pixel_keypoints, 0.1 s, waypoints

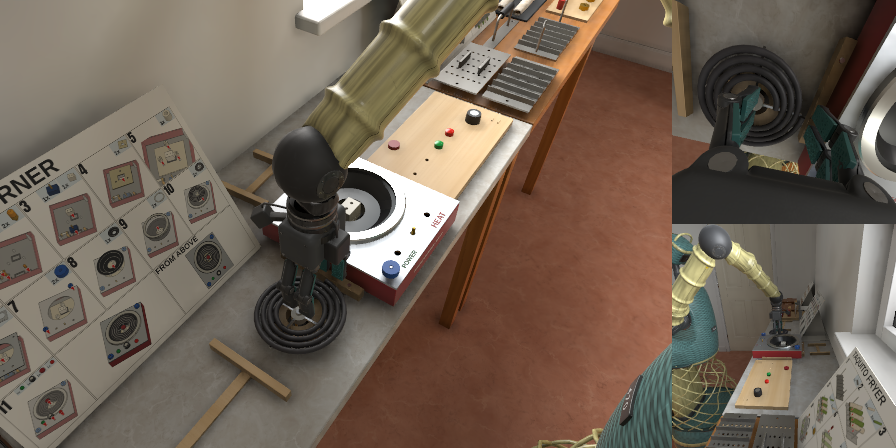R -31 89 745, -1 68 74, 56 -61 56, 70. Camera 664, 1 -67 -74

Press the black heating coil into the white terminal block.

R476511504460624503496559506
